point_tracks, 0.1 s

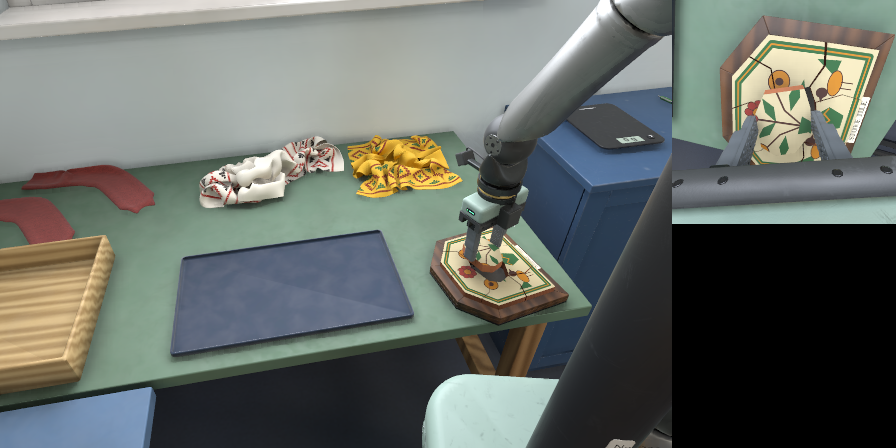R 270 41 844, 2 77 64, 84 -36 40, 55. Base. Camera 650, -3 -77 -63
0: (495.6, 192.5, 0.767)
1: (467.6, 253.5, 0.829)
2: (497.0, 237.9, 0.859)
base: (0.000, 0.000, 0.000)

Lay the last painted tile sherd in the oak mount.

0: (502.3, 199.0, 0.772)
1: (477.2, 258.6, 0.835)
2: (501.1, 244.4, 0.862)
